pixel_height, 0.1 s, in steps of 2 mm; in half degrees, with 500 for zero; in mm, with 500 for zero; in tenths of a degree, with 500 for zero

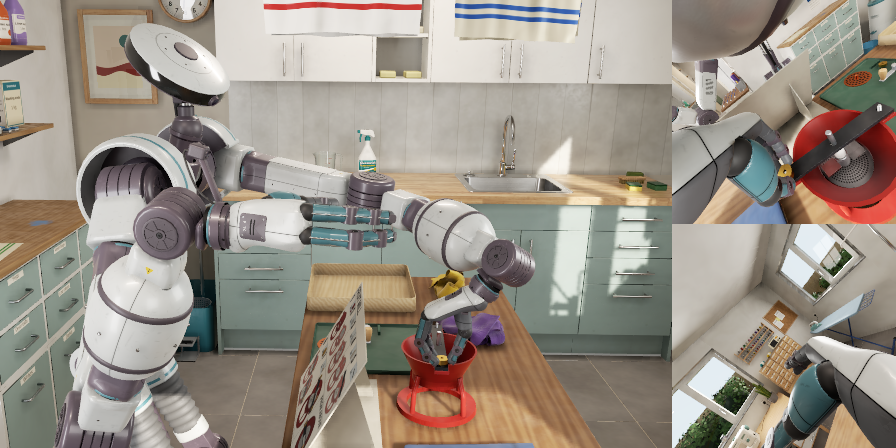R 26 220 879, 87 6 50, 50 -3 -87, 119, tips 21 -14 152, 30 130 154, 6 130 155. L 234 632 1285, -2 100 -2, 99 1 -16, 16, tips 23 -39 153, 33 -77 154, 9 -75 155. Base. Camera 1612, 0 26 97, 100 -1 0

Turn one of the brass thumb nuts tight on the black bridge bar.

R353212697500500500500 L442354491502508500485t497490497i499504499m500505498 B500500500
